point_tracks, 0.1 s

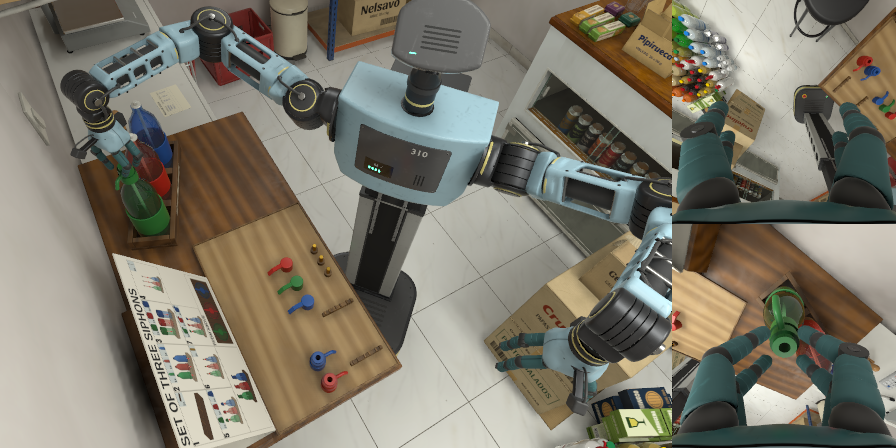R -517 -146 1073, -7 54 84, -89 -42 19, 28, tips 18 -22 131, 19 22 131, -19 22 131, -19 -22 131. L 342 241 730, -6 54 84, -94 -33 14, 112, tips 19 66 131, 19 -66 131, -19 -66 131, -19 66 131. Base. Camera 1165, 7 -54 -84
0: (103.0, 127.0, 0.972)
1: (129.4, 166.5, 1.069)
2: (113.7, 158.8, 1.078)
3: (0.018, -0.022, 0.131)
4: (0.019, 0.022, 0.131)
5: (-0.019, 0.022, 0.131)
6: (-0.019, -0.022, 0.131)
10: (581.9, 347.5, 0.629)
11: (503.5, 354.8, 0.739)
12: (583.5, 384.4, 0.721)
13: (0.019, 0.066, 0.131)
14: (0.019, -0.066, 0.131)
15: (-0.019, -0.066, 0.131)
16: (-0.019, 0.066, 0.131)
base: (0.000, 0.000, 0.000)

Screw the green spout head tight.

0: (105.6, 132.3, 0.985)
1: (130.1, 169.4, 1.084)
2: (117.4, 164.2, 1.089)
3: (0.018, -0.016, 0.131)
4: (0.019, 0.017, 0.131)
5: (-0.019, 0.017, 0.131)
6: (-0.019, -0.017, 0.131)
10: (581.9, 347.6, 0.629)
11: (503.5, 354.8, 0.739)
12: (583.5, 384.4, 0.721)
